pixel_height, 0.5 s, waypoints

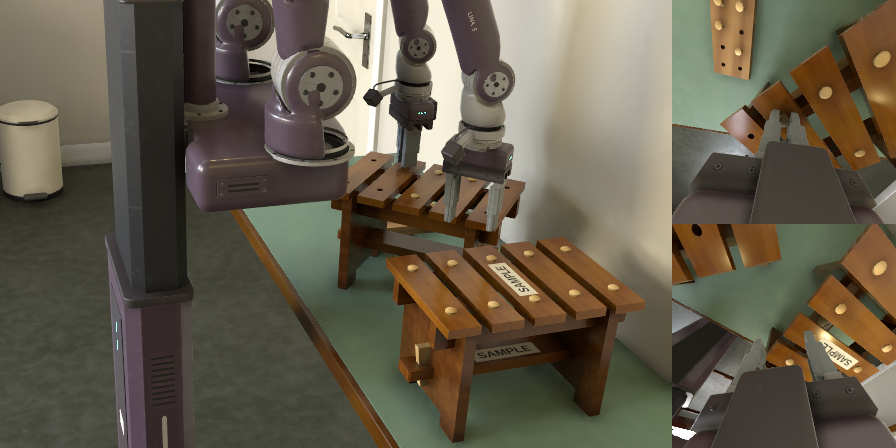R 240 590 1324, 0 100 1, 91 0 -42, 56. L 165 624 1661, 0 100 3, 34 3 -94, 14. Base. Camera 842, 2 42 91, 100 -5 0

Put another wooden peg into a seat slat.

R470216253 L406157219500500500515 B500500500
